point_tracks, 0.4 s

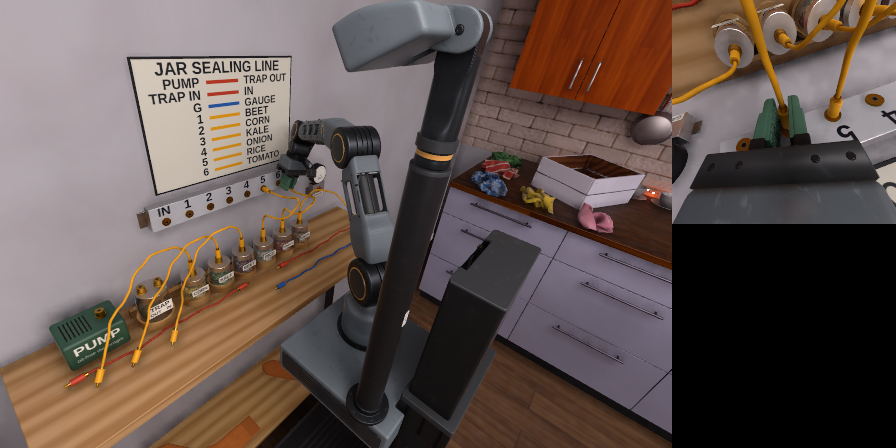R -169 -133 1148, -36 84 40, -60 12 -79, 14. Base. Camera 757, 10 -84 -53
0: (296.7, 152.0, 1.101)
1: (289.3, 184.3, 1.162)
2: (282.3, 184.5, 1.135)
base: (0.000, 0.000, 0.000)

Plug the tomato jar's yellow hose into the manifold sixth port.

0: (295.3, 151.4, 1.104)
1: (286.6, 183.7, 1.160)
2: (282.4, 183.8, 1.144)
